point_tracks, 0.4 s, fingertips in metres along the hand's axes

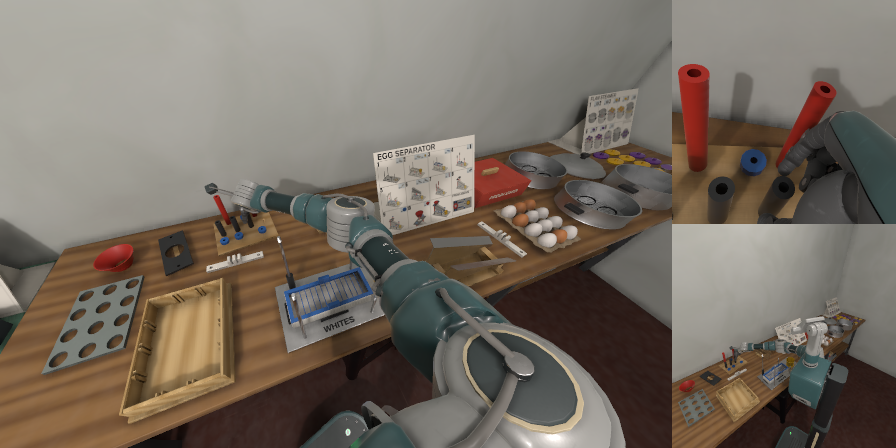R -325 -32 818, -34 65 68, -2 -73 69, 22, tips 15 21 125, 15 72 125, 6 43 74, -10 40 66, -22 39 59. Base. Head -35 45. Camera 625, 0 -70 -71
0: (248.6, 189.5, 0.736)
1: (244.6, 218.3, 0.803)
2: (247.5, 210.3, 0.832)
3 thumb: (0.015, 0.021, 0.125)
4 index: (0.015, 0.072, 0.125)
5 middle: (0.006, 0.043, 0.074)
6 ring: (-0.010, 0.040, 0.066)
7 little: (-0.022, 0.039, 0.059)
base: (0.000, 0.000, 0.000)
head: (-0.611, 0.786)

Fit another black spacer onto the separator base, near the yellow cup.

0: (248.8, 189.3, 0.735)
1: (244.9, 217.8, 0.804)
2: (247.5, 210.4, 0.830)
3 thumb: (0.015, 0.025, 0.124)
4 index: (0.015, 0.070, 0.125)
5 middle: (0.006, 0.043, 0.075)
